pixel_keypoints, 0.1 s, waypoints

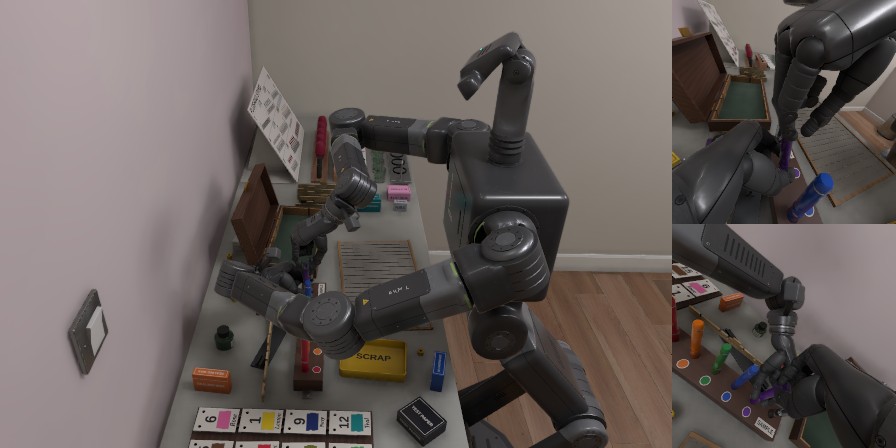R -63 97 1341, -2 83 55, -100 4 -9, 0, tips 16 39 123, 17 60 124, 6 44 67, -10 40 59, -21 40 54. L -65 163 1387, 73 57 37, -1 55 -83, 2, tips 16 -35 124, 16 -58 126, 6 -45 63, -10 -43 56, -22 -42 51. Base. Camera 980, 2 -83 -56

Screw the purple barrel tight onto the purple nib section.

R472496501479560501465561501t499488501i498508501m500499507r500500504l501499505 L433559500471606498471594502t500503500i499500500m500500500r500501500l500500500 B500500500
